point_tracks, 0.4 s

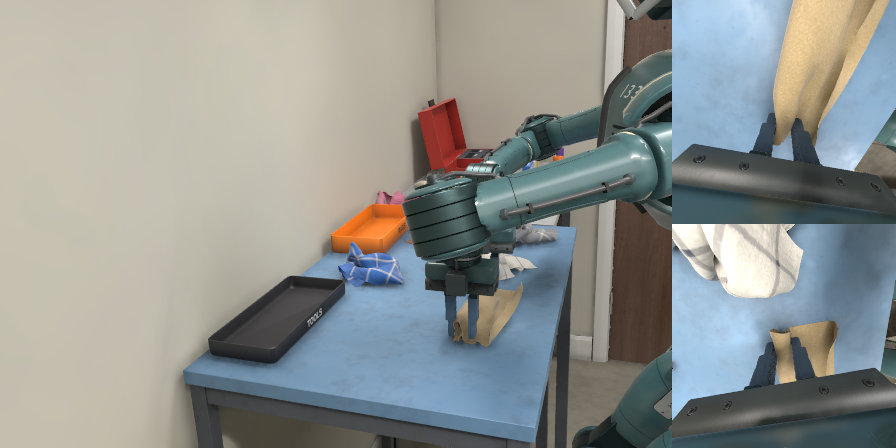R 291 118 1256, 8 96 26, 92 3 -39, 22. L 211 175 1079, 7 96 28, 92 5 -40, 22. Base. Camera 499, -7 -96 -28
0: (483.2, 224.4, 1.224)
1: (473.6, 282.9, 1.264)
2: (495.3, 284.4, 1.248)
10: (460.5, 260.2, 1.045)
11: (474.0, 329.2, 1.070)
12: (448.9, 326.2, 1.087)
base: (0.000, 0.000, 0.000)

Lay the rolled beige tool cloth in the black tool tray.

0: (479.9, 224.2, 1.227)
1: (473.5, 282.7, 1.265)
2: (488.8, 283.8, 1.253)
10: (456.4, 259.8, 1.048)
11: (466.1, 328.2, 1.075)
12: (448.7, 326.2, 1.087)
